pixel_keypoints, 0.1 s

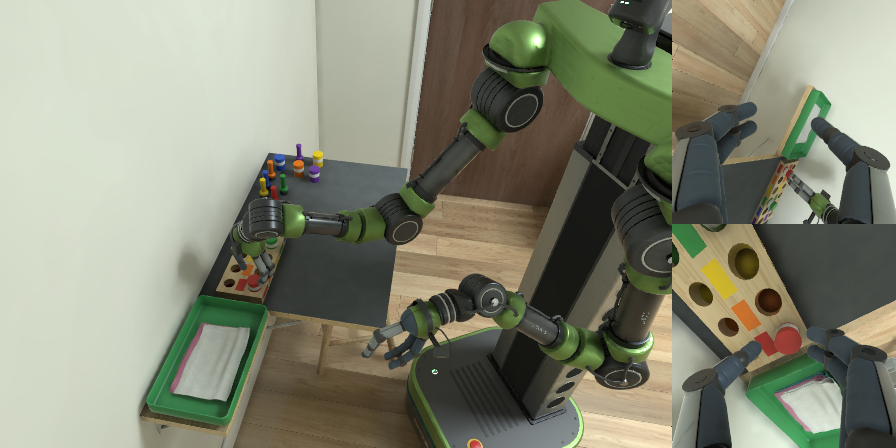R -213 121 1272, -1 72 69, 81 40 -42, 49, tips 0 -34 145, 12 32 146, -12 33 147. L 91 265 1003, -67 67 32, -67 -35 -66, 60, tips 0 39 145, 12 -38 146, -12 -38 147. Base. Camera 1045, 0 -72 -69

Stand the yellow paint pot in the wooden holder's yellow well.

R414509510409548511431568508t500500500i500501500m500501500 L587640500531688498557699502t500500500i500500500m500500500 B500500500
